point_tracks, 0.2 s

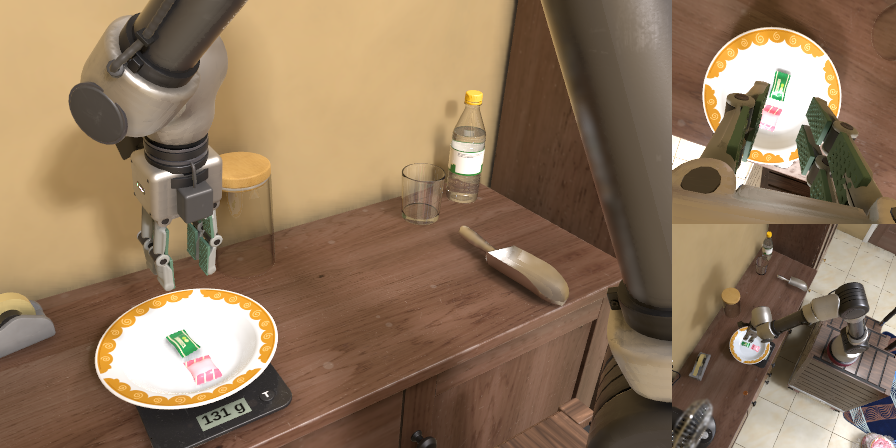R -182 40 723, -13 76 63, 79 -31 54, 39. Camera 570, 1 -87 -50
0: (176.7, 174.3, 0.647)
1: (156.1, 266.1, 0.707)
2: (202.6, 248.9, 0.739)

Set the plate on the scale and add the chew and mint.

done
